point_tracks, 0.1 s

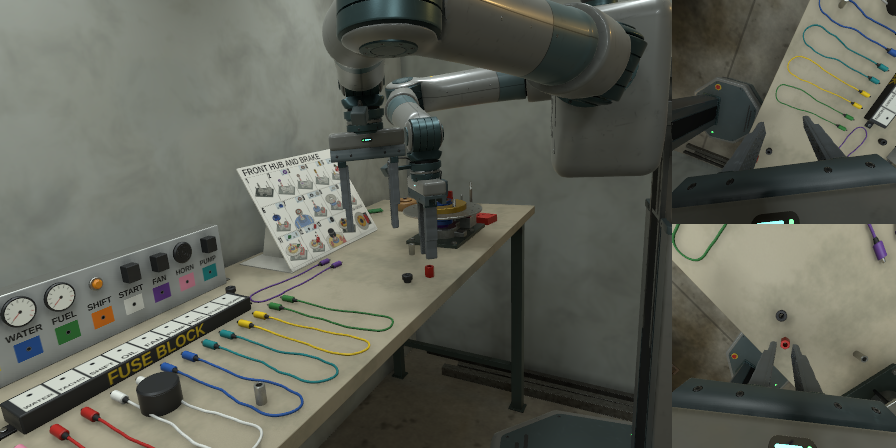R 209 60 1059, 9 97 24, -12 -23 97, 28. L 67 -3 860, 10 97 24, -100 9 2, 70. Base. Camera 394, -9 -97 -24
0: (425.3, 197.7, 1.030)
1: (431.1, 253.0, 1.036)
2: (424.5, 246.9, 1.082)
10: (366.3, 156.0, 0.831)
11: (347.1, 223.9, 0.861)
12: (396.1, 219.3, 0.860)
base: (0.000, 0.000, 0.000)

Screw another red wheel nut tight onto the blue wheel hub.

0: (425.4, 207.8, 1.038)
1: (432.0, 263.2, 1.040)
2: (424.1, 255.6, 1.094)
10: (366.4, 155.9, 0.832)
11: (347.1, 223.8, 0.861)
12: (396.1, 219.2, 0.860)
